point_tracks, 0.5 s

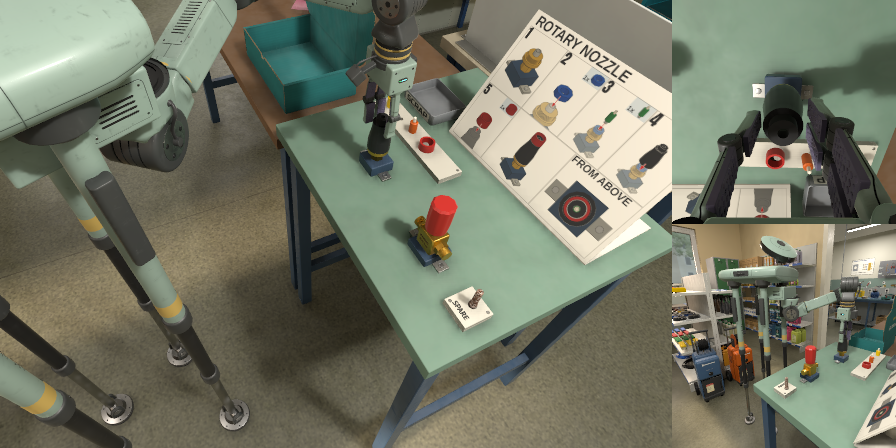R 91 -205 880, -3 60 80, -48 -71 51, 46. Base. Camera 1543, 4 -61 -79
0: (388.9, 66.6, 0.784)
1: (389.9, 129.8, 0.863)
2: (372.3, 110.2, 0.897)
base: (0.000, 0.000, 0.000)

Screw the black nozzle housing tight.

0: (388.8, 66.5, 0.785)
1: (397.3, 119.7, 0.882)
2: (364.5, 120.0, 0.879)
